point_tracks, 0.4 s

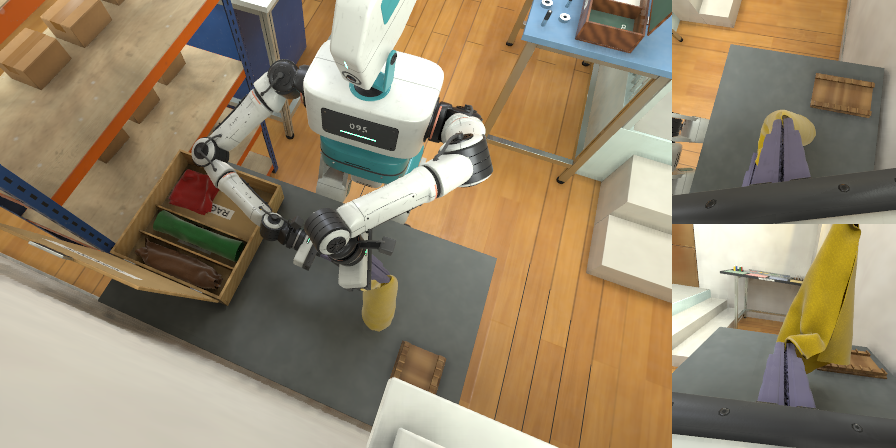R 62 114 1071, 91 41 -1, -39 85 -37, 2. L 102 114 863, 45 39 80, -6 91 -41, 2. Base. Camera 1983, -2 -41 -91
0: (317.5, 246.8, 1.072)
1: (359.4, 261.6, 1.075)
2: (356.4, 268.7, 1.067)
10: (359.6, 257.3, 0.767)
11: (381.7, 280.0, 0.859)
12: (381.8, 270.3, 0.868)
base: (0.000, 0.000, 0.000)

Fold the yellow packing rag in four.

0: (317.7, 246.5, 1.072)
1: (361.4, 256.8, 1.080)
2: (354.7, 273.1, 1.061)
10: (359.5, 257.2, 0.767)
11: (381.6, 279.5, 0.859)
12: (381.7, 270.7, 0.867)
